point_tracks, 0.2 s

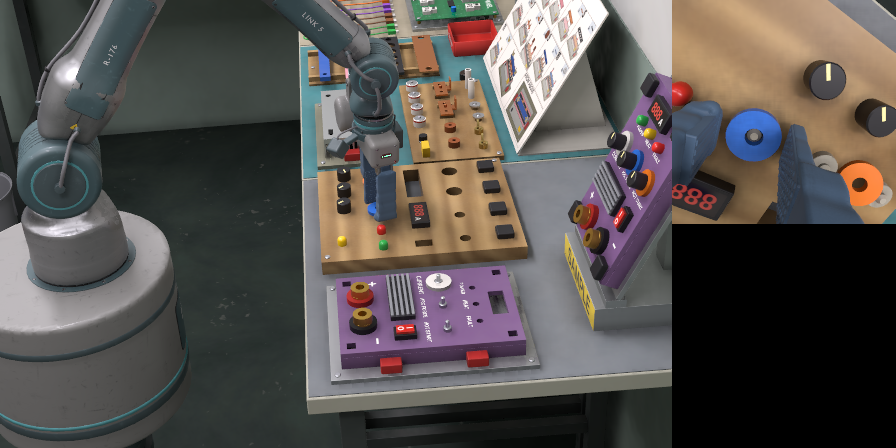R 65 -45 1874, 4 78 63, -30 -59 75, 44. Base. Camera 1827, -7 -84 -54
0: (372.9, 137.0, 1.799)
1: (380.3, 207.3, 1.850)
2: (367.7, 185.3, 1.898)
base: (0.000, 0.000, 0.000)

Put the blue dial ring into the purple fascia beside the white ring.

0: (373.3, 139.9, 1.799)
1: (380.8, 210.2, 1.850)
2: (368.2, 188.1, 1.899)
